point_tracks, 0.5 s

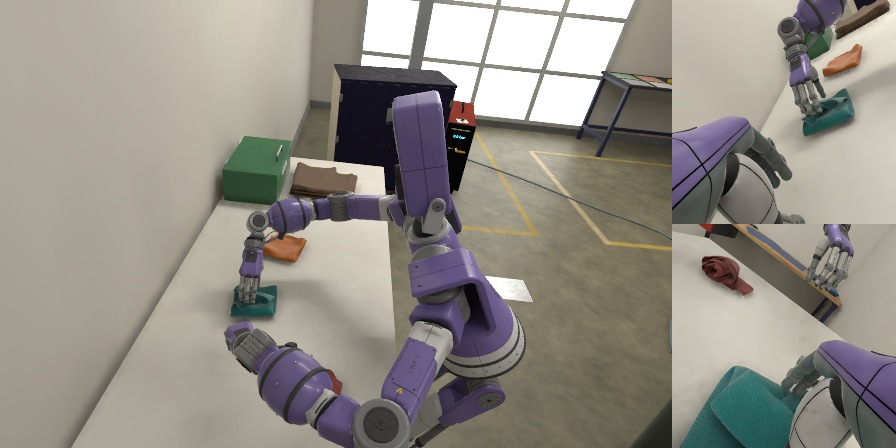R -263 217 1357, -10 90 43, -4 43 -90, 80, tips 15 -1 124, 21 94 125, 4 94 125, -13 95 122. L -226 319 1044, -18 71 68, 43 68 -60, 36, tips 15 -21 124, 21 -73 126, 4 -73 125, -13 -73 122. Base. Camera 991, 9 -83 -54
0: (253.8, 258.3, 1.306)
1: (256.5, 281.9, 1.403)
2: (249.8, 299.6, 1.312)
3: (0.015, -0.001, 0.124)
4: (0.021, 0.094, 0.125)
5: (0.004, 0.094, 0.125)
6: (-0.013, 0.095, 0.122)
10: (245.6, 325.5, 0.962)
11: (247.1, 362.0, 1.027)
12: (240.3, 342.3, 1.061)
13: (0.015, -0.021, 0.124)
14: (0.021, -0.073, 0.126)
15: (0.004, -0.073, 0.125)
16: (-0.013, -0.073, 0.122)
base: (0.000, 0.000, 0.000)

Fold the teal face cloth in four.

0: (249.5, 265.8, 1.272)
1: (254.5, 281.1, 1.387)
2: (247.6, 304.7, 1.308)
4: (0.021, 0.095, 0.125)
5: (0.004, 0.095, 0.125)
10: (245.5, 325.4, 0.962)
11: (247.0, 361.9, 1.027)
12: (240.2, 342.2, 1.061)
14: (0.020, -0.073, 0.126)
15: (0.004, -0.074, 0.125)
